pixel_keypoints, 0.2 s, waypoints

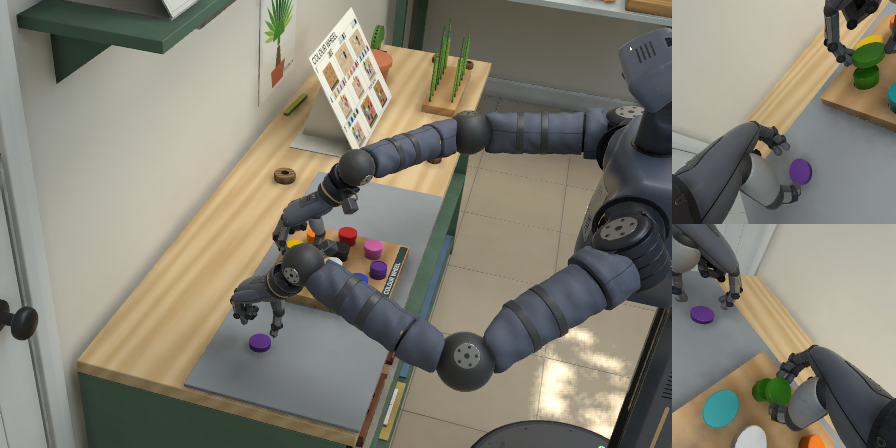R -76 56 1748, -7 83 56, -100 -2 -9, 35, tips 15 20 124, 24 70 126, 6 70 125, -10 42 56, -22 41 51. L -142 186 1592, -6 83 55, 80 37 -47, 50, tips 15 -14 124, 24 -79 126, 6 -79 125, -10 -41 66, -22 -39 59. Base. Camera 1111, 7 -83 -55

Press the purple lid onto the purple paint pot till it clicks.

R464470499472543498452542499t501520496i498490497m500491497r500501500l501499501 L425570500439659499409633501t500500500i500500500m500500500r500500500l500500500 B500500500
